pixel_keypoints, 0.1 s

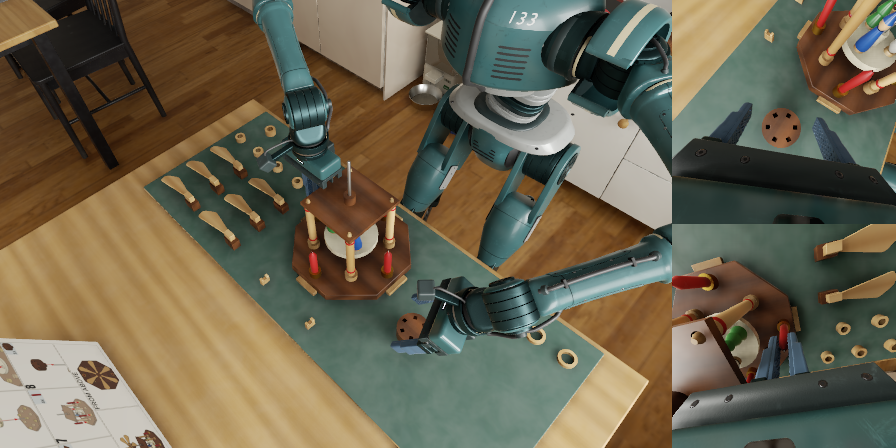R -41 -59 968, 4 61 79, -69 -55 46, 12. L 124 164 831, -52 27 81, 44 -73 52, 85. Base. Camera 833, -5 -61 -79

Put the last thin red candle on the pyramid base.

R473389505482460507475452501 L624631500
